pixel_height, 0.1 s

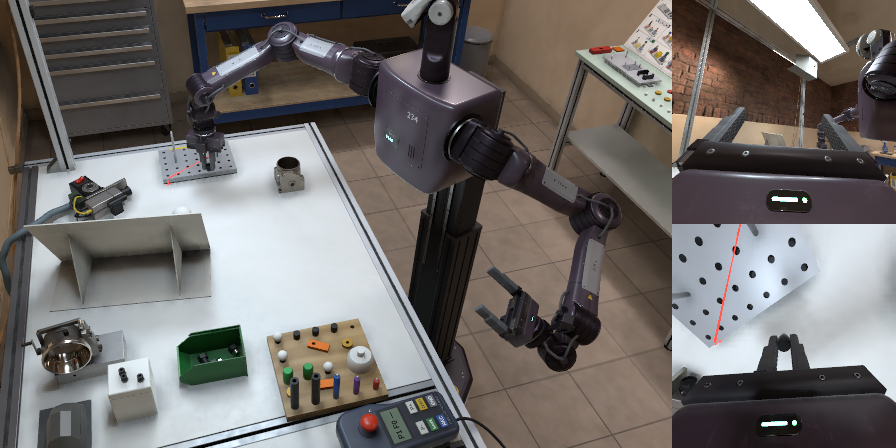R -374 1198 1664, 0 100 -1, 98 0 -19, 17. L 352 963 912, -76 -57 31, 38 0 93, 110. Base. Camera 1282, 2 65 76, 100 -3 0

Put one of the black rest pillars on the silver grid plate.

R206155080500502500492 L487290319500500500500 B500500500
